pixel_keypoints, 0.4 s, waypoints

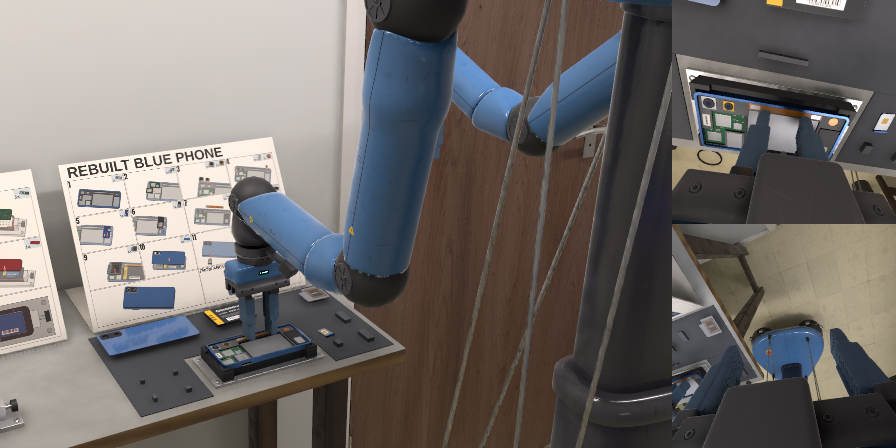R 142 -135 1703, -3 93 37, 93 -11 35, 94. L -127 174 1478, 2 95 30, 85 -17 49, 30. Base. Camera 764, 3 -93 -37

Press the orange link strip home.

R576303500 L420556501436651500411661502 B500500500
